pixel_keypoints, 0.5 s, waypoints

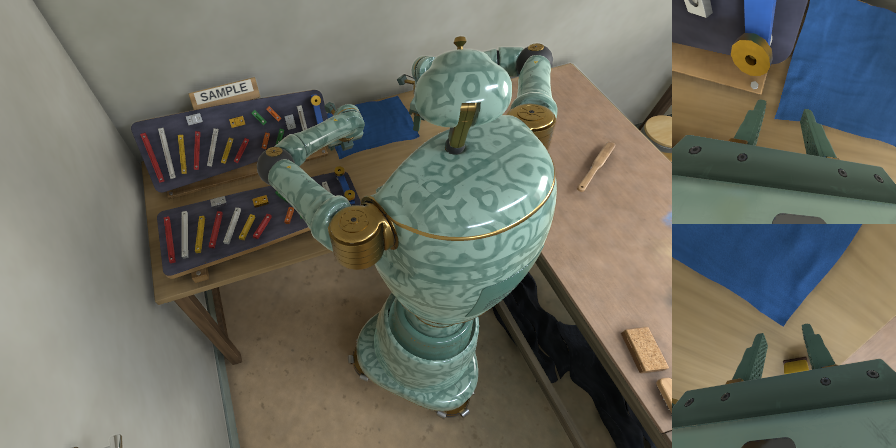R 281 -343 1459, 6 54 84, 46 -76 46, 46. L 12 -263 1428, -12 13 99, 93 -33 15, 46. Base. Camera 1120, -5 -54 -84

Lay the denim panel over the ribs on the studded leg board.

R584323530576371529584353528 L508378530513390528494399528 B500500500
